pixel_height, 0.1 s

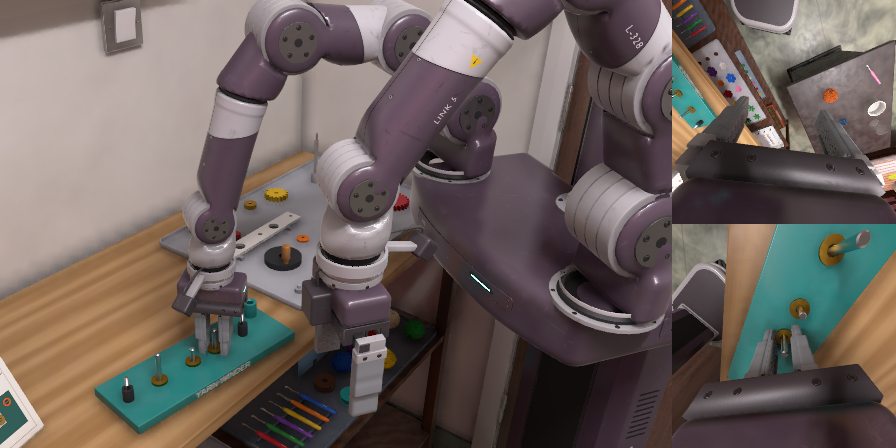R -154 713 888, 0 100 0, -99 0 11, 23. L 33 510 600, 0 100 0, 36 0 -93, 94. Base. Camera 743, 2 48 87, 100 -5 0

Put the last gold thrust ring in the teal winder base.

R214343030500500500510 L343369233 B500500500
